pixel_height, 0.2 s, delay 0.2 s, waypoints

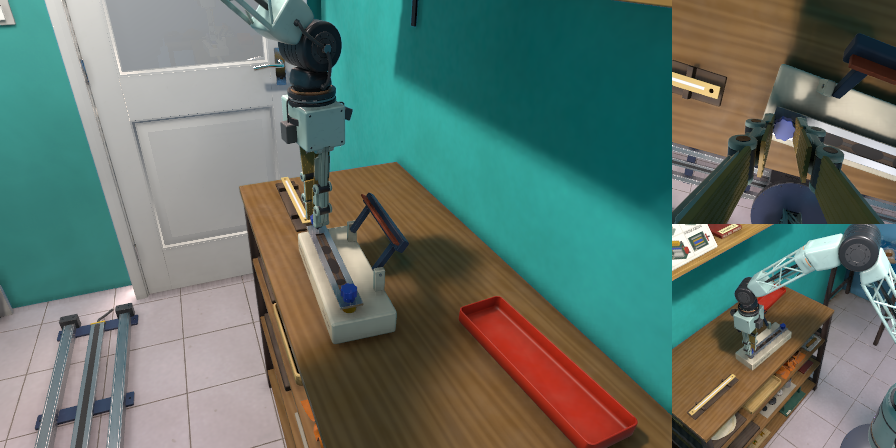R -50 498 871, 0 100 0, 45 0 -89, 26. Camera 613, -1 52 85, 100 2 0

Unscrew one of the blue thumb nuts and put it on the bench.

R320199135499521500474
